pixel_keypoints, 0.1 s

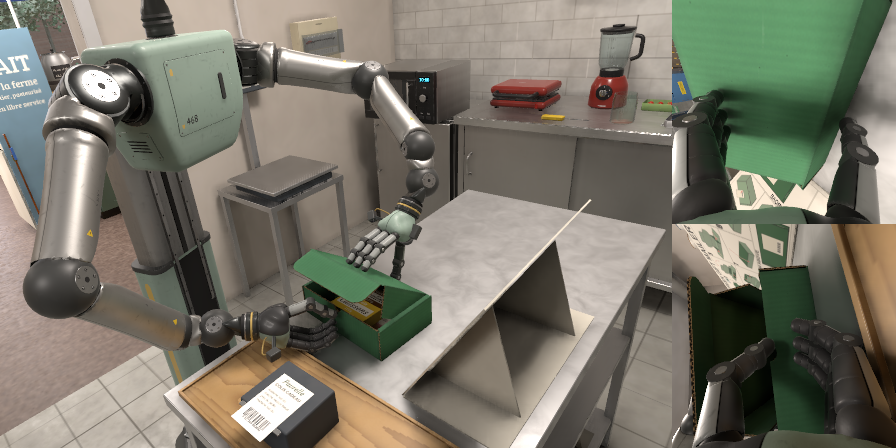R -14 207 950, 99 -3 10, -2 90 43, 20, tips 0 -20 145, 23 17 146, 0 18 147, -23 18 147. L 94 108 1019, -46 89 -9, 59 38 71, 126, tips 0 76 144, 23 -75 146, 0 -75 146, -23 -74 147. Base. Camera 1516, -11 -89 -44

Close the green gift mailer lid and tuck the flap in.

R435649498492635499492654497t500500500i500503501m500500500r500500500 L563500500556584500522555500t500500500i500501500m500500500r500500500 B500500500
